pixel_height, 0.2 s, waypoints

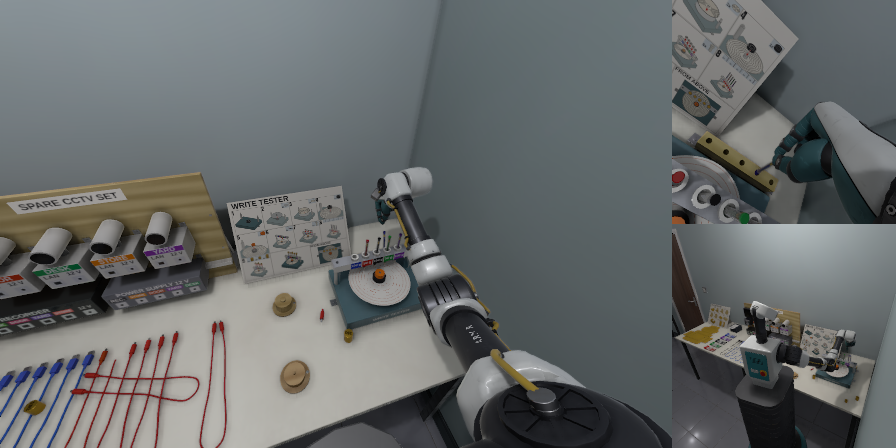R 156 508 662, 1 100 0, -36 0 93, 0, tips 15 40 124, 17 51 125, 6 43 73, -10 40 65, -21 39 59. Base. Camera 736, 0 62 78, 100 0 0

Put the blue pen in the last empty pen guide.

R381219223500501498500t500502499i500498499m500500497r500500499l501500498 B500500500
